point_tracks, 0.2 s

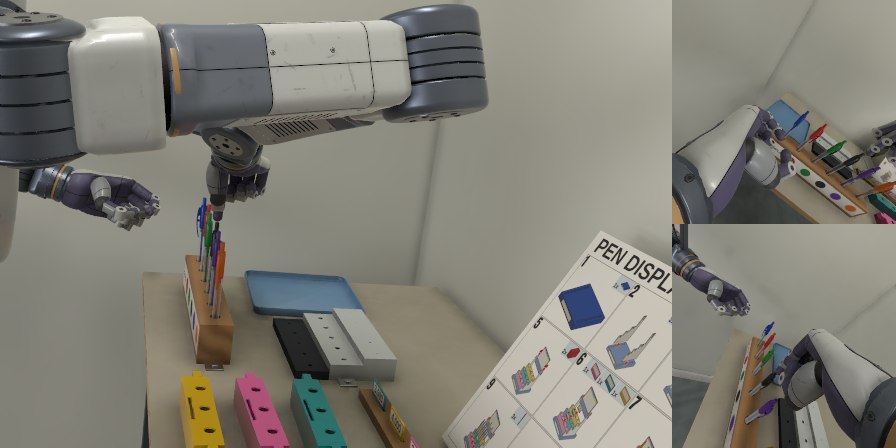R -162 -14 1216, -20 84 51, 7 -50 86, 0, tips 21 44 80, 17 48 124, 7 43 75, -10 40 66, -22 39 60. L -297 -10 1359, 72 55 -43, -57 12 -81, 7, tips 18 -31 106, 18 -63 108, 6 -44 74, -10 -41 66, -22 -39 60. Camera 1245, 13 -96 -23
0: (230.5, 136.4, 1.156)
1: (217.4, 216.4, 1.208)
2: (220.0, 209.4, 1.225)
3: (0.021, 0.044, 0.080)
4: (0.017, 0.048, 0.124)
5: (0.007, 0.043, 0.075)
6: (-0.010, 0.040, 0.066)
7: (-0.022, 0.039, 0.060)
10: (98.3, 176.1, 1.410)
11: (138.1, 217.5, 1.348)
12: (151.0, 215.6, 1.370)
13: (0.018, -0.031, 0.106)
14: (0.018, -0.063, 0.108)
15: (0.006, -0.044, 0.074)
16: (-0.010, -0.041, 0.066)
17: (-0.022, -0.039, 0.060)

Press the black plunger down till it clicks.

0: (230.0, 140.7, 1.158)
1: (217.0, 220.4, 1.210)
2: (219.6, 213.3, 1.227)
4: (0.017, 0.047, 0.124)
10: (98.3, 176.1, 1.410)
11: (138.0, 217.6, 1.348)
12: (151.1, 215.7, 1.370)
13: (0.018, -0.031, 0.107)
17: (-0.021, -0.039, 0.060)
